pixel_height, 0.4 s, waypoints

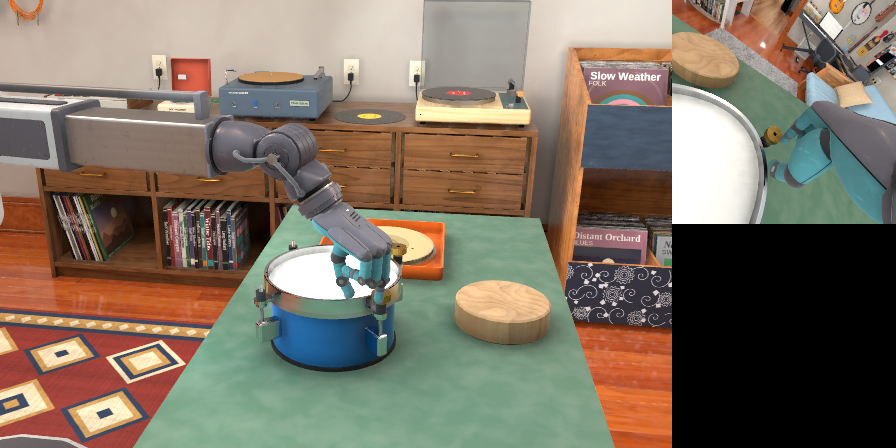R 41 448 925, -1 100 1, 93 1 -37, 13, tips 15 25 122, 15 70 123, 6 36 86, -9 31 78, -19 32 70. Base. Camera 592, 0 35 94, 100 0 0

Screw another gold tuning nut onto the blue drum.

R383294144500500500498t500500500i501496500m500500499r500500499l501500500 B500500500
